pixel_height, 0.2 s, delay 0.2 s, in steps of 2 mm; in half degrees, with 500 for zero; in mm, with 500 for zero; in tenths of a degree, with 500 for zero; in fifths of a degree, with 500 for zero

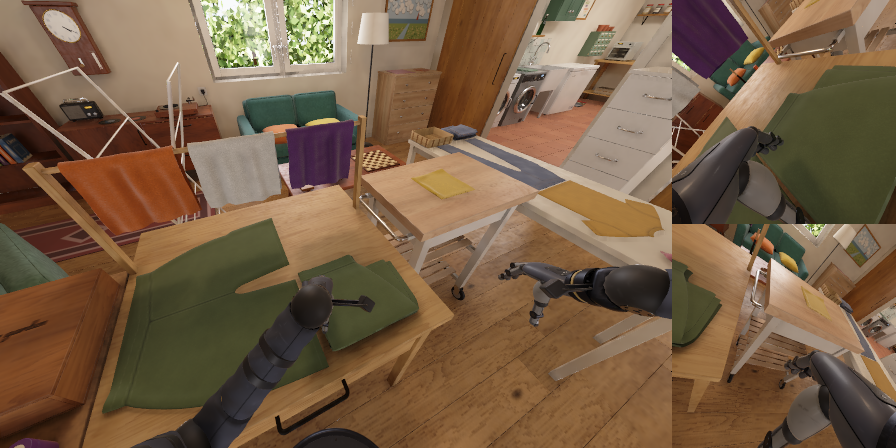R 439 489 289, 0 100 0, 0 0 100, 96, tips 15 -12 123, 21 106 124, 4 106 125, -13 107 122, -28 104 102. L -28 566 306, 0 100 0, 0 0 -100, 96, tips 15 12 123, 21 -106 124, 4 -106 125, -13 -107 122, -28 -104 102. Base. Head 0 41. Camera 1436, 0 66 75, 100 0 0

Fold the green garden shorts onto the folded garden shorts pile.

R517296474500500500500 L324306435500500500500 B499500585
